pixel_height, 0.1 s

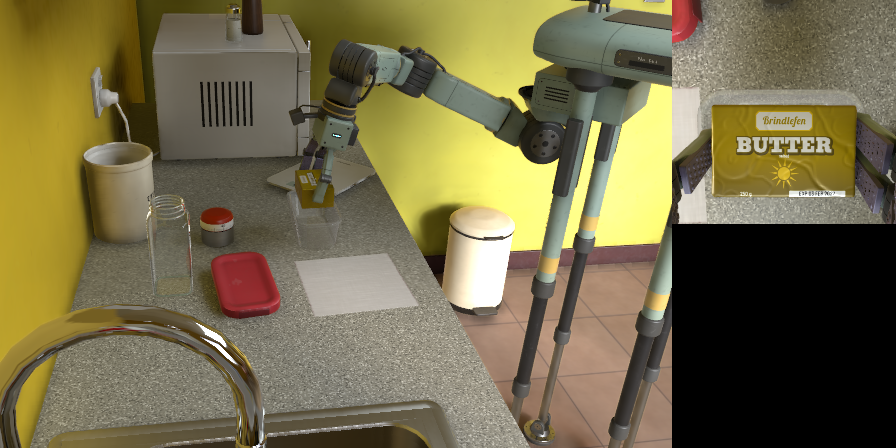R -24 545 1224, -27 96 -5, -19 0 98, 96. Camera 647, 2 46 89, 100 -4 0

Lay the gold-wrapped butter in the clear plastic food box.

R312187098500499500499
